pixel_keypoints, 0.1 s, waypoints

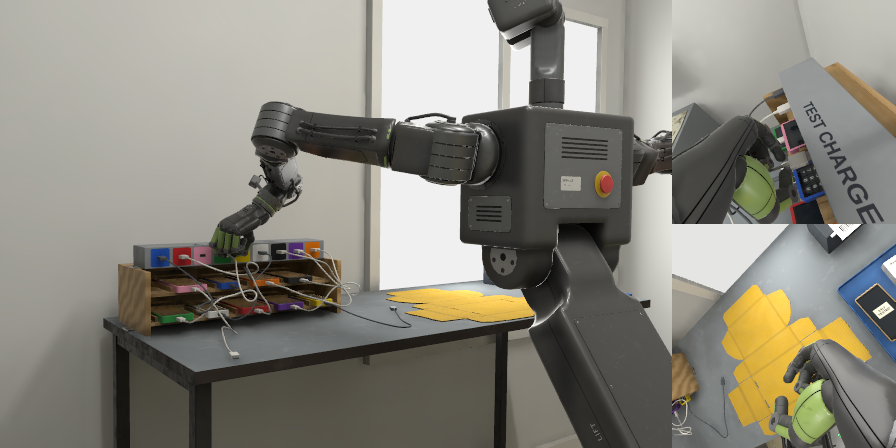R 527 -41 1808, -77 43 -47, 1 74 67, 8, tips 17 30 107, 18 64 108, 6 44 74, -10 40 66, -21 39 59. L -246 82 1488, -20 95 22, 78 2 63, 3, tips 18 -33 106, 18 -60 107, 6 -44 74, -10 -40 66, -21 -39 60. Base. Camera 303, 1 -100 -5

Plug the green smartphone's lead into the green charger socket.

R713451499687469498685483501t500500500i500500500m500500500r500500499l500500500 L403486486399554502387555500t500500500i500500500m500500500r500500500l500500500 B500500500
